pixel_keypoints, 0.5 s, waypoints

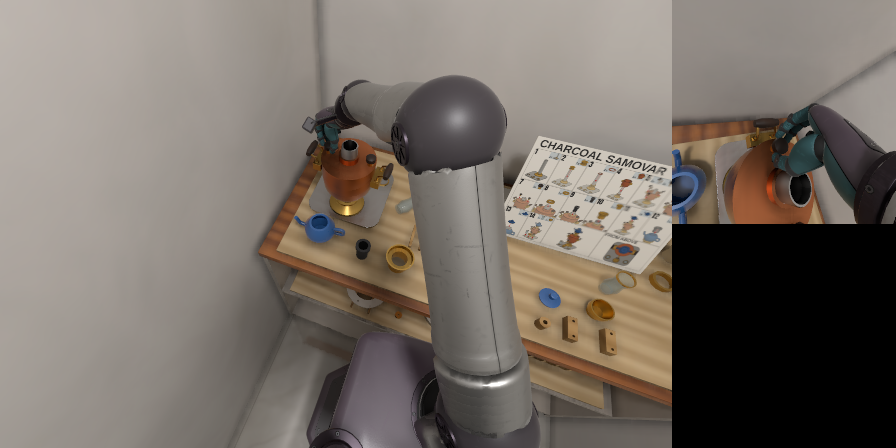R -20 -213 830, 0 51 86, -49 -75 45, 22, tips 15 27 124, 24 64 126, 6 64 126, -10 40 66, -21 39 60. Base. Camera 858, 0 -51 -86

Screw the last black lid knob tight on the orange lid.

R490325503492386506491376498t502522493i497488496m499488495r500500494l501500495 B500500500
